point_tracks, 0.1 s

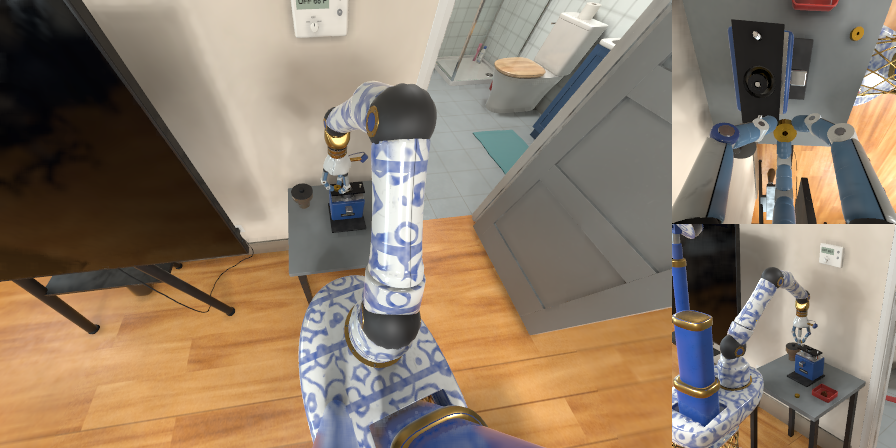R 5 -135 815, 1 57 82, -32 78 -54, 20, tips 0 -18 146, 16 10 146, -16 9 146. Base. Camera 1477, 0 -56 -83
0: (336.3, 159.4, 0.717)
1: (338.1, 182.1, 0.826)
2: (334.6, 189.8, 0.804)
3: (0.000, -0.018, 0.146)
4: (0.016, 0.010, 0.146)
5: (-0.016, 0.009, 0.146)
base: (0.000, 0.000, 0.000)

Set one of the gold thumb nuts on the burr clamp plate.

0: (332.9, 154.8, 0.737)
1: (333.9, 178.4, 0.844)
2: (332.8, 183.4, 0.829)
3: (0.000, -0.007, 0.142)
4: (0.003, 0.002, 0.140)
5: (-0.004, 0.003, 0.140)
